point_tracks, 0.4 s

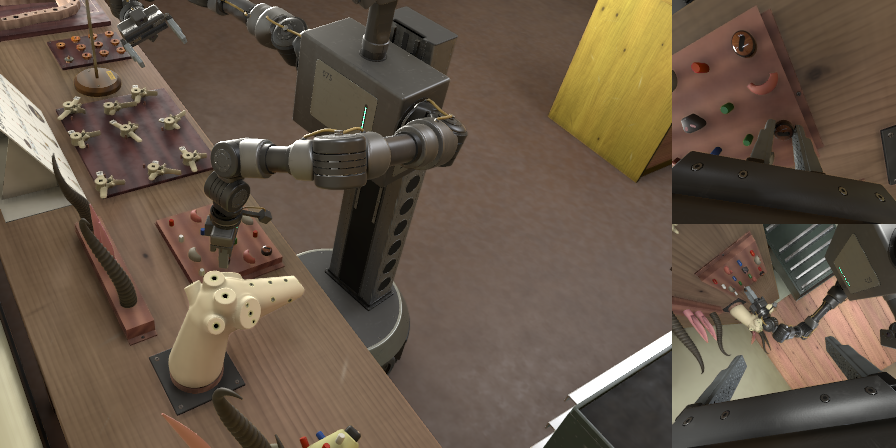R -432 -431 1591, 59 72 -36, 80 -55 22, 110. L -256 78 1487, -14 72 68, -8 68 -73, 25. Base. Camera 1162, 13 -72 -68
0: (137.2, 19.6, 1.634)
1: (137.7, 61.9, 1.577)
2: (183.0, 35.9, 1.605)
10: (225.3, 219.4, 1.405)
11: (222.2, 263.8, 1.471)
12: (226.2, 249.8, 1.504)
base: (0.000, 0.000, 0.000)

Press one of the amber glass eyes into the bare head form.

0: (137.2, 19.4, 1.634)
1: (137.7, 61.8, 1.576)
2: (183.0, 35.8, 1.605)
10: (245.5, 207.4, 1.340)
11: (233.6, 244.8, 1.420)
12: (236.5, 238.4, 1.434)
base: (0.000, 0.000, -0.001)
